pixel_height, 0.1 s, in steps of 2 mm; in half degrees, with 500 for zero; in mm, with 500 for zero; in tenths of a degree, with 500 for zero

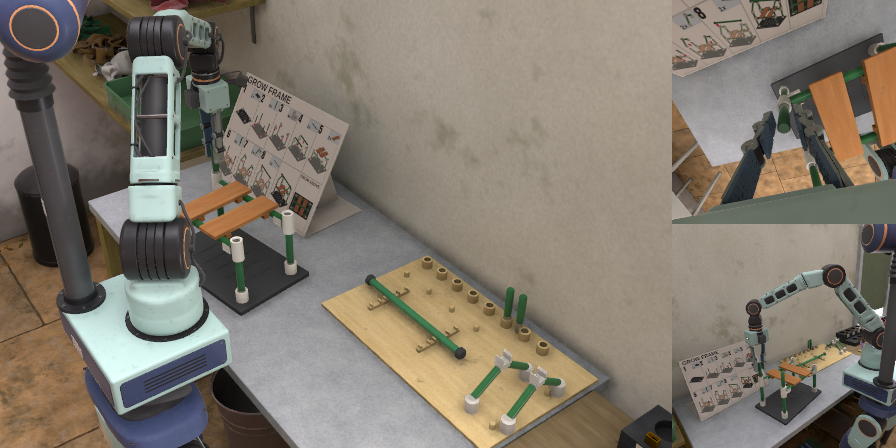R -298 930 1701, 0 100 0, 58 0 -82, 29. Base. Camera 2012, -1 56 83, 100 1 0

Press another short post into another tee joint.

R213147545 B500500500
